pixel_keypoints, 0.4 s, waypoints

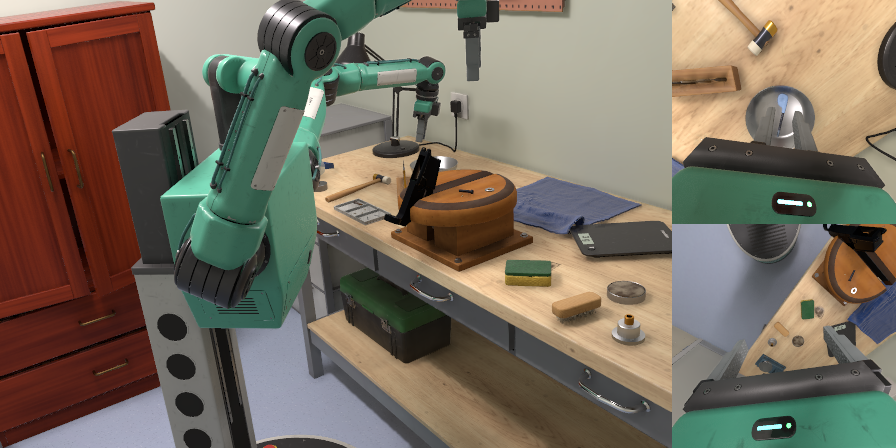R 247 -281 1237, 10 92 38, 21 -39 89, 109. L 264 -272 2150, -8 89 44, 32 -39 86, 26. Camera 1536, -11 -92 -38

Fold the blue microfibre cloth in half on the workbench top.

R649196525641310543653280524 L593318486589371486586378486
